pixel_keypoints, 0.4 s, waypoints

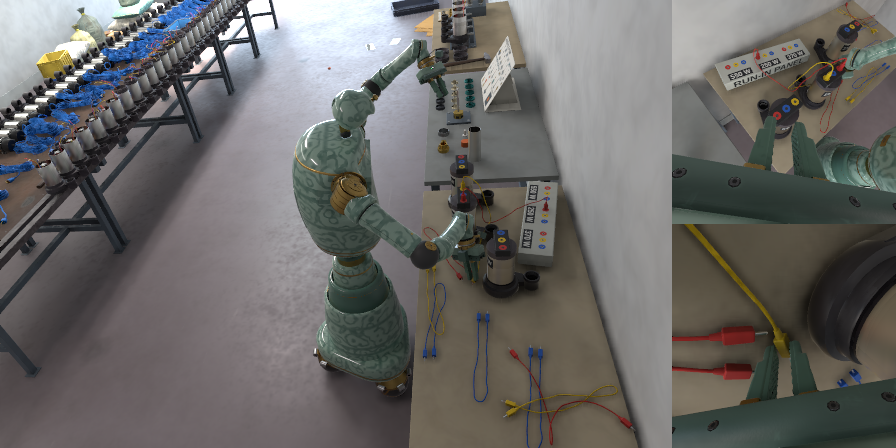R 504 193 1926, 25 94 23, 69 0 -72, 15. L 431 -528 2116, 47 88 -7, -85 42 -32, 19. Base. Camera 1428, -17 -78 -61

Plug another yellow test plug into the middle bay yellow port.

R629533501632577499637578504 L591266500 B500500500
